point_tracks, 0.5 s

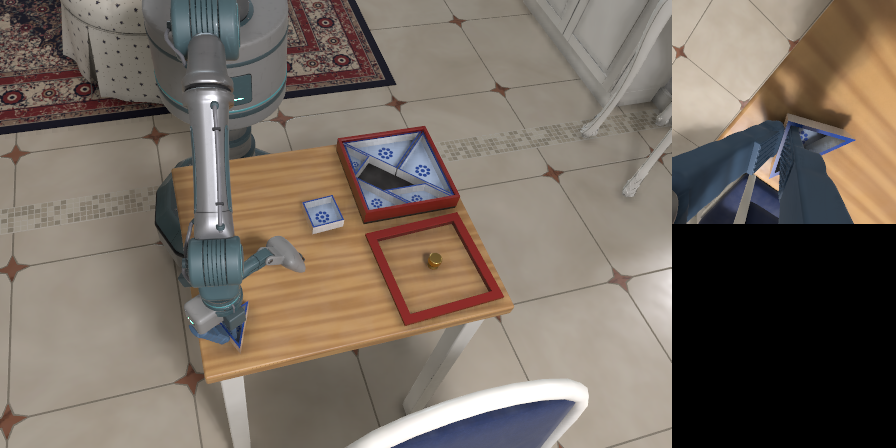R -199 198 1057, -9 57 81, 75 -50 43, 3. Base. Camera 1007, 9 -57 -81
0: (221.3, 300.6, 0.959)
1: (221.0, 334.6, 1.052)
2: (231.3, 327.4, 1.062)
base: (0.000, 0.000, 0.000)

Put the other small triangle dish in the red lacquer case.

0: (221.2, 293.5, 0.943)
1: (221.3, 328.2, 1.036)
2: (230.6, 321.9, 1.045)
